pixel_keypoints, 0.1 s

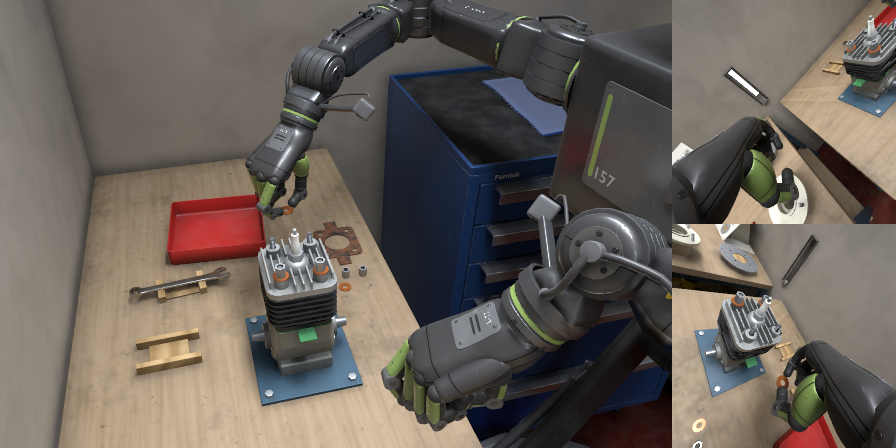R -80 -17 946, 0 82 57, -62 45 -64, 7, tips 18 31 106, 18 62 107, 6 45 65, -10 42 58, -22 42 52. L 101 174 574, 0 82 57, 100 1 -1, 18, tips 17 -23 106, 17 -70 108, 6 -44 74, -10 -40 66, -21 -39 60. Base. Camera 706, 0 -82 -57

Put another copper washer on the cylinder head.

R433358460444461462434471464t500502498i500496499m500500500r500500500l501499500 L619633500627772500583771500t500501500i500500500m500500500l500500500 B500500500
